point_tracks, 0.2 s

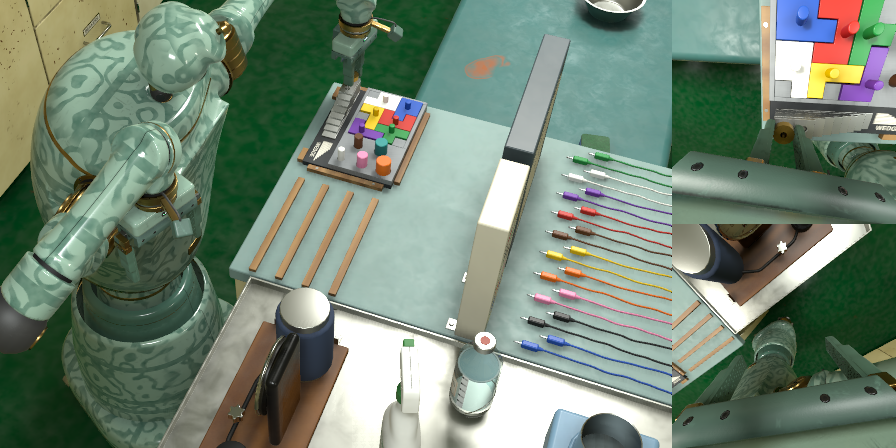R -258 40 1405, -3 65 76, -68 54 -49, 110. L 36 -316 1988, -3 65 76, -50 65 -57, 26. Base. Camera 1359, 2 -66 -75
0: (153.6, 195.6, 1.315)
1: (195.7, 225.9, 1.437)
2: (129.2, 274.2, 1.373)
10: (354.4, 28.5, 1.897)
11: (346.6, 80.3, 1.975)
12: (357.3, 68.3, 2.001)
base: (0.000, 0.000, 0.000)

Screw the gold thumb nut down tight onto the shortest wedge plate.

0: (153.8, 195.3, 1.315)
1: (195.8, 225.7, 1.438)
2: (129.3, 274.0, 1.373)
10: (354.5, 28.5, 1.898)
11: (348.4, 75.9, 1.985)
12: (355.9, 72.3, 1.993)
